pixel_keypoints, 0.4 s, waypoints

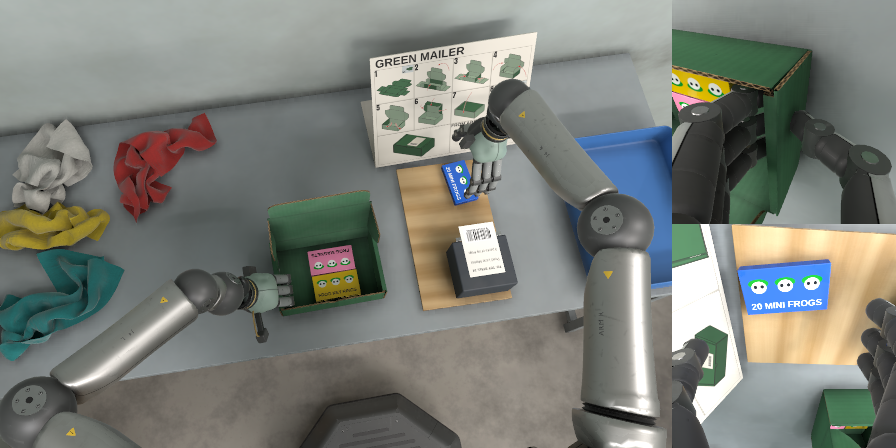R 287 -132 1291, -15 35 93, 27 91 -30, 118, tips 0 -69 145, 23 67 147, 0 67 147, -23 67 147. L -122 149 1264, 34 11 93, -92 22 31, 5, tips 0 12 144, 23 -9 147, 0 -10 146, -23 -9 146. Base. Camera 1302, 0 -32 -95

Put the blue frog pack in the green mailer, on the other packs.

R647389544617387539637465541t500500500i500500500m500500500r500500500 L416602500438604499446601501t500476488i500517492m500513493r500520489 B500500500
